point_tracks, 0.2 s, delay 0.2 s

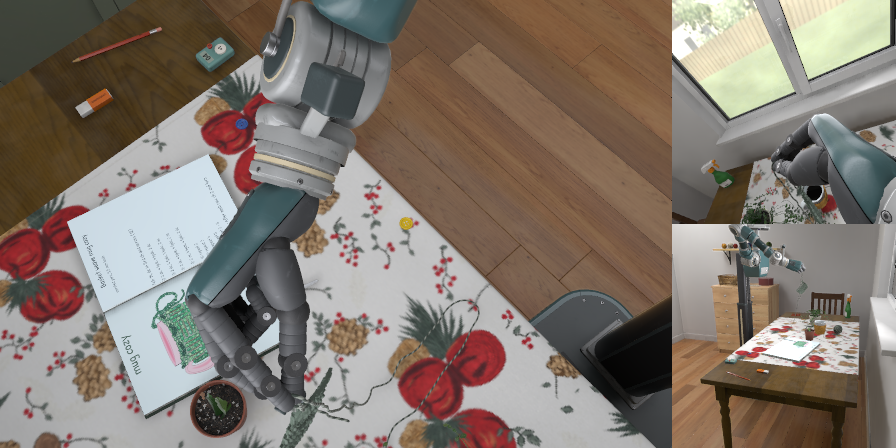R -36 111 424, 34 93 10, -93 35 -12, 0, tips 16 43 125, 24 50 125, 7 47 124, -11 43 56, -22 42 51. Camera 1669, -4 -38 -92
0: (218.6, 222.1, 0.412)
1: (296.3, 380.8, 0.425)
2: (268.7, 392.1, 0.423)
3: (0.016, 0.043, 0.125)
4: (0.024, 0.050, 0.125)
5: (0.007, 0.047, 0.124)
6: (-0.011, 0.043, 0.056)
7: (-0.022, 0.042, 0.051)

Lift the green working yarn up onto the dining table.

3: (0.017, 0.057, 0.119)
4: (0.021, 0.042, 0.122)
5: (0.006, 0.041, 0.121)
6: (-0.011, 0.044, 0.055)
7: (-0.022, 0.041, 0.051)
